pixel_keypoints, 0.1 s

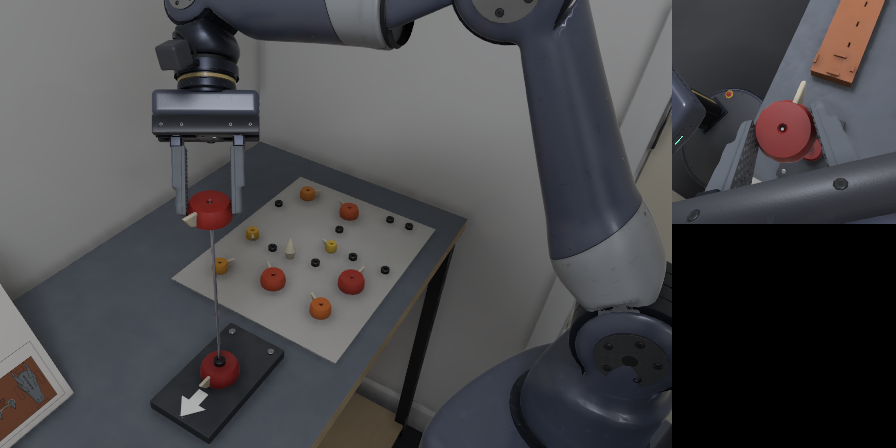R -137 -21 610, 3 100 -6, -99 3 -14, 47. Base. Camera 661, 8 -80 -60

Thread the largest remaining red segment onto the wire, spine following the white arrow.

R373350534402506533349508536 B500500500
